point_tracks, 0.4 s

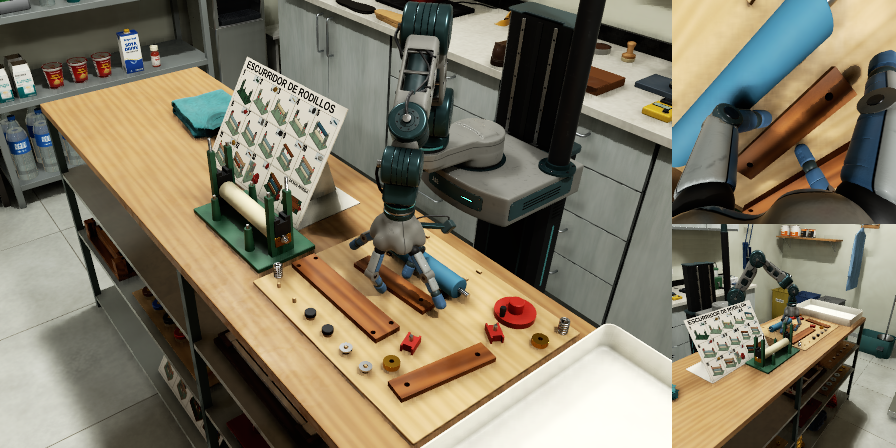R 119 111 1339, 0 83 56, -76 36 -53, 51, tips 0 -35 157, 124 0 138, 0 35 157, -124 0 138. Base. Camera 875, 0 -83 -56
0: (396.8, 229.0, 1.271)
1: (405.8, 270.4, 1.358)
2: (380.9, 284.5, 1.320)
3: (0.000, -0.035, 0.157)
4: (0.124, 0.000, 0.138)
5: (0.000, 0.035, 0.157)
6: (-0.124, 0.000, 0.138)
base: (0.000, 0.000, 0.000)

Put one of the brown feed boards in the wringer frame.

0: (396.5, 230.9, 1.274)
1: (404.3, 272.9, 1.358)
2: (382.2, 285.4, 1.324)
3: (0.000, -0.030, 0.158)
5: (0.000, 0.031, 0.158)
